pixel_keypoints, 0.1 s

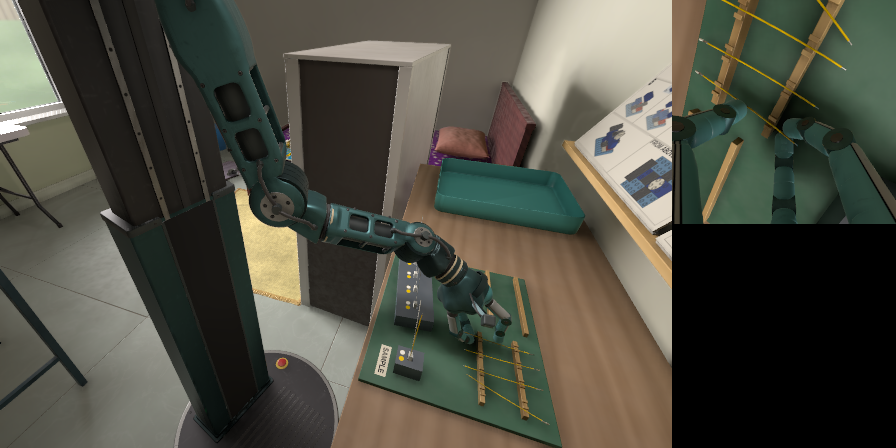R 281 228 645, 31 86 40, -87 8 49, 27, tips 0 -48 153, 7 4 153, -7 4 153. Base. Camera 572, 2 -83 -55

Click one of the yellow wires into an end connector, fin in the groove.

R627589490647659493626656488t500500500i500500500m500500500 B500500500
